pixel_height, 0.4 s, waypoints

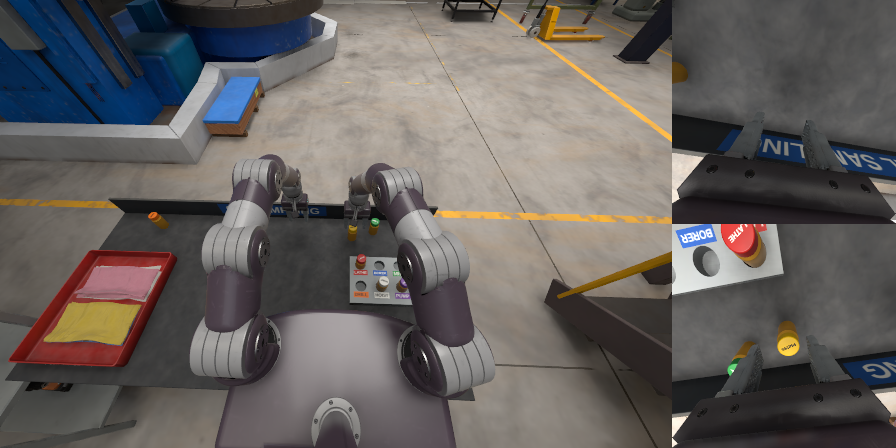R 78 754 519, -1 100 -1, -100 -1 2, 62. L -155 750 553, 0 100 0, -100 0 2, 54. Base. Camera 879, 0 82 57, 100 0 0

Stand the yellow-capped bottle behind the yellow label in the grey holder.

R353222122501500500500 L298216128500500500500 B500500500
